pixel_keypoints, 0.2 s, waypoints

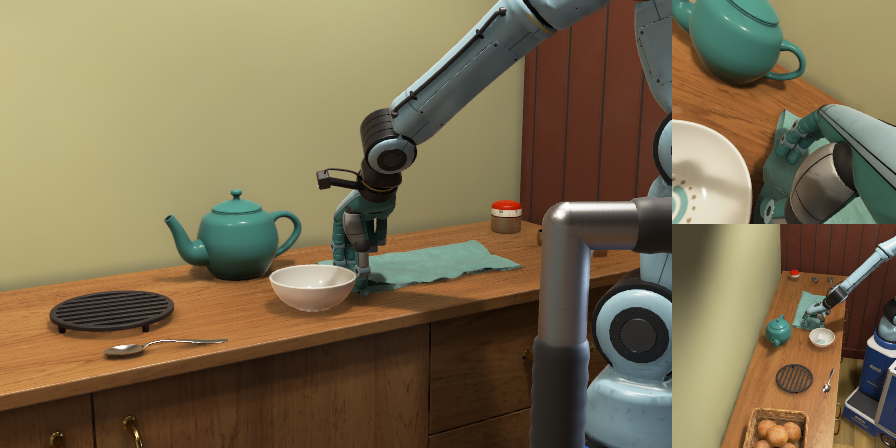R 30 83 1524, 2 98 19, -28 -17 94, 53, tips 18 20 148, 28 91 149, 7 91 149, -11 48 78, -25 46 71. Camera 433, -1 -98 -22

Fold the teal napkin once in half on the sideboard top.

R516468500523581503511567498t500504500i500495500m500495500r500500500l500500500
